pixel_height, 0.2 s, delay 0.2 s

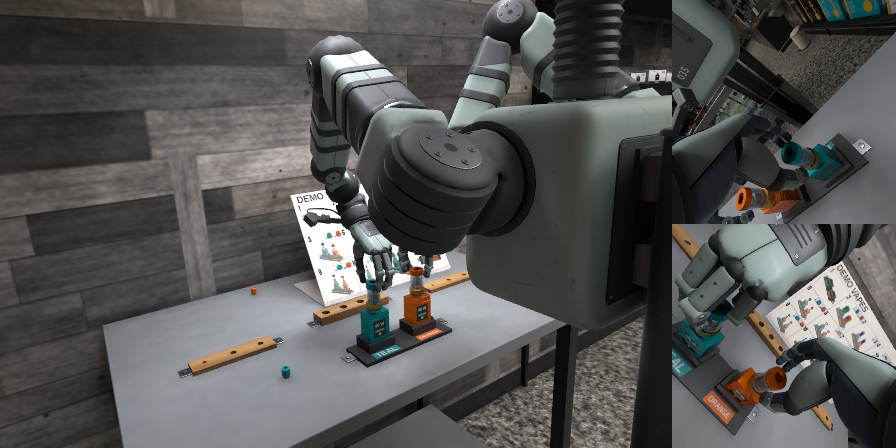R 145 309 831, 0 100 -1, -58 0 82, 40, tips 13 13 104, 20 66 106, 5 66 105, -8 34 55. L 49 309 777, 0 100 -2, -57 1 82, 40, tips 13 -13 104, 20 -65 105, 5 -66 105, -8 -33 56. Base. Camera 451, -2 24 97, 100 7 0

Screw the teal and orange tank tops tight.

R416268141501427500501t500500500i500500500m500501500r500500499 L370281142501427500501t499500500i500500500m500500500r500500499 B500500500
